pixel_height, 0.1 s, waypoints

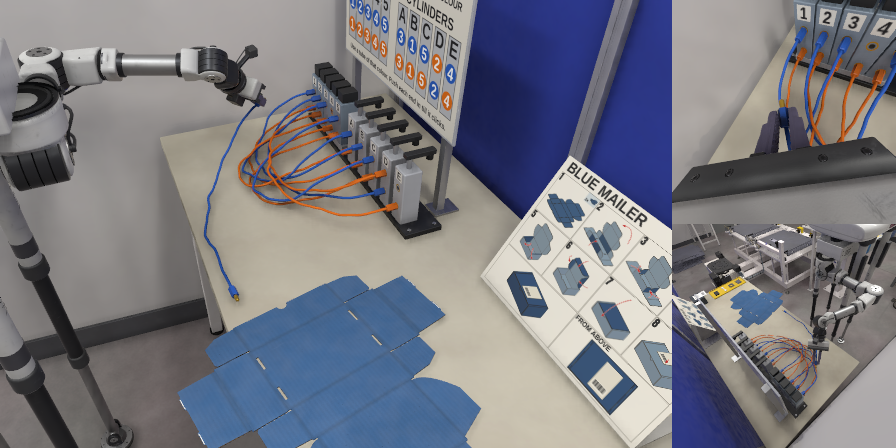R -204 705 1381, 34 71 62, 87 1 -49, 14. Base. Camera 847, 0 63 78, 100 0 0

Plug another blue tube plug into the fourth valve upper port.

R278099145500519500486 B500500500
